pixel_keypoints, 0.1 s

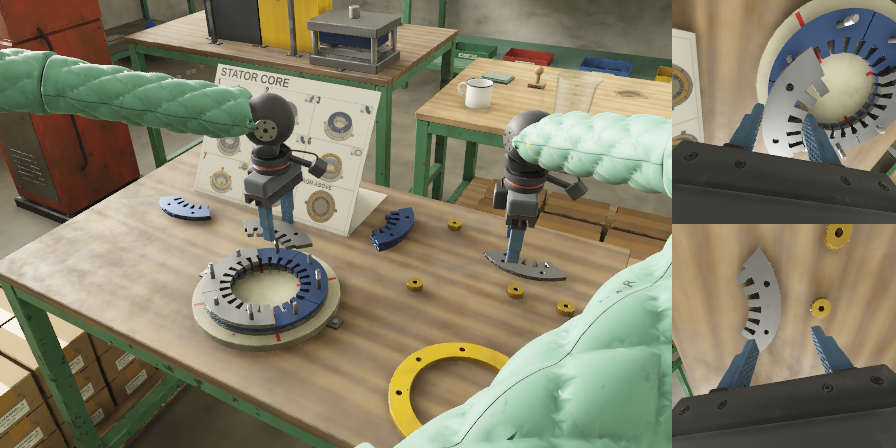R 318 35 1018, 2 83 55, -24 54 -81, 66. L -106 4 1036, 2 83 56, -50 49 -71, 49. Base. Camera 677, -3 -83 -56

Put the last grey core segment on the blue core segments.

R701450517693516513686555519 L447420495444519499461495492 B500500500
